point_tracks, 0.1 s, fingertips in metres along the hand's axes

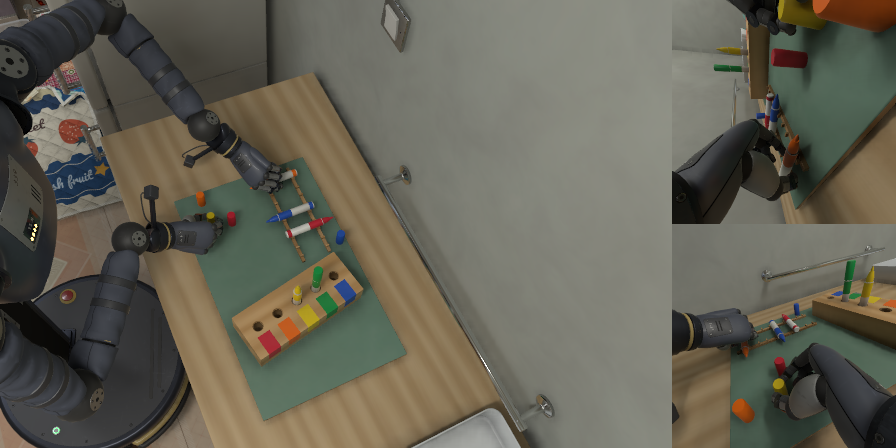R -291 -12 1404, 11 -29 95, 97 25 -3, 6, tips 15 31 124, 16 61 125, 7 44 72, -10 40 64, -21 40 58. L -150 -111 1484, 57 8 82, -43 -82 38, 17, tips 15 -25 124, 15 -69 126, 7 -43 74, -10 -40 66, -22 -39 59. Base. Camera 1302, 9 -46 -88
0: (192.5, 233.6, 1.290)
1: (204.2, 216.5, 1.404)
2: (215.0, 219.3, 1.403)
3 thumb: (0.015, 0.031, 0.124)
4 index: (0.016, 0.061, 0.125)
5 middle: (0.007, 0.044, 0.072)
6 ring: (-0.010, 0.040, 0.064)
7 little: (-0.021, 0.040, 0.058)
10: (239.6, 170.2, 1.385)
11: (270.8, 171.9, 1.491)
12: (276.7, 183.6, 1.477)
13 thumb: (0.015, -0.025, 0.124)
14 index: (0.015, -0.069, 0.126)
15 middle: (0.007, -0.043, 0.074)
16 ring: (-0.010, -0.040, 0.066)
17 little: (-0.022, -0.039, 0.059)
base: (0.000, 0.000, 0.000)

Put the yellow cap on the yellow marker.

0: (192.6, 233.5, 1.288)
1: (205.6, 216.7, 1.403)
2: (213.9, 218.9, 1.402)
3 thumb: (0.016, 0.046, 0.120)
4 index: (0.017, 0.048, 0.121)
5 middle: (0.007, 0.044, 0.070)
6 ring: (-0.010, 0.040, 0.062)
7 little: (-0.021, 0.040, 0.056)
10: (239.5, 170.1, 1.385)
11: (270.8, 171.8, 1.491)
12: (276.7, 183.6, 1.476)
15 middle: (0.007, -0.043, 0.073)
17 little: (-0.021, -0.039, 0.059)
